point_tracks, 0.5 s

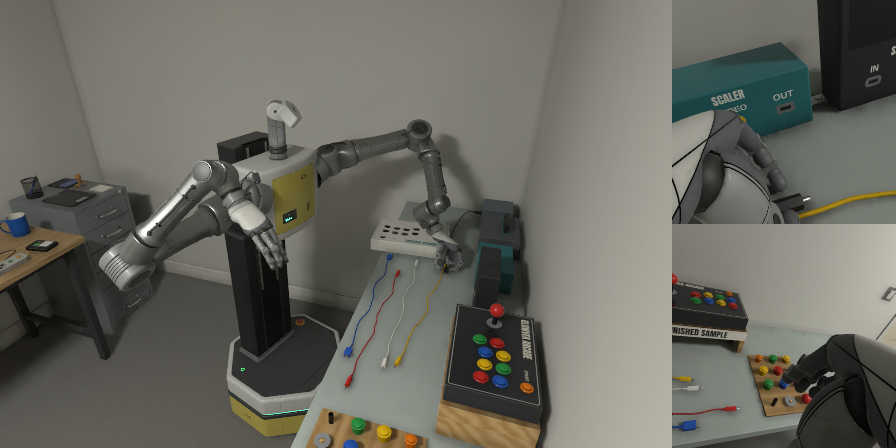R -168 72 1093, 26 84 48, 55 28 -79, 104, tips 9 -10 133, 25 112 135, 7 113 135, -11 113 131. L 414 174 1580, -12 99 9, -95 -15 28, 9, tips 17 -33 122, 18 -69 124, 7 -47 80, -11 -43 71. Base. Camera 904, -1 -88 -47
0: (253.9, 211.5, 1.036)
1: (260.4, 243.3, 1.142)
2: (281.0, 259.0, 1.044)
3: (0.009, -0.010, 0.133)
4: (0.025, 0.112, 0.135)
5: (0.007, 0.113, 0.135)
6: (-0.011, 0.113, 0.131)
10: (449.9, 237.8, 1.569)
11: (441.1, 268.6, 1.584)
12: (449.1, 270.0, 1.576)
13: (0.017, -0.033, 0.122)
14: (0.018, -0.069, 0.124)
15: (0.007, -0.047, 0.080)
16: (-0.011, -0.043, 0.071)
base: (0.000, 0.000, 0.000)

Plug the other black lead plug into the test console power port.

0: (254.0, 211.4, 1.036)
1: (260.5, 243.2, 1.142)
2: (281.0, 258.9, 1.044)
10: (449.6, 239.4, 1.572)
11: (441.2, 270.2, 1.587)
12: (448.6, 271.5, 1.579)
13: (0.017, -0.035, 0.122)
14: (0.018, -0.066, 0.123)
15: (0.007, -0.047, 0.079)
base: (0.000, 0.000, -0.001)
